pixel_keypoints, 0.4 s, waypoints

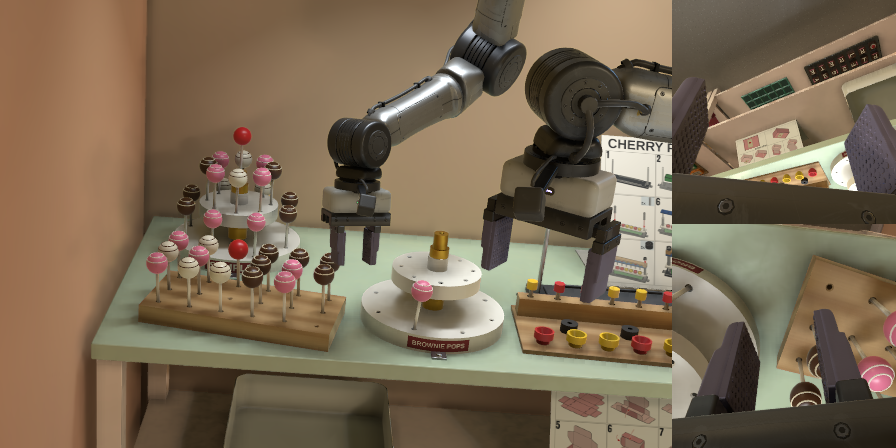R 27 48 1547, -5 98 17, -95 1 -30, 40. L 200 43 973, -8 94 34, -80 -27 54, 94. Base. Camera 724, 8 -94 -34

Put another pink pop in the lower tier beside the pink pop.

R450436494469547501436556492 L725388500
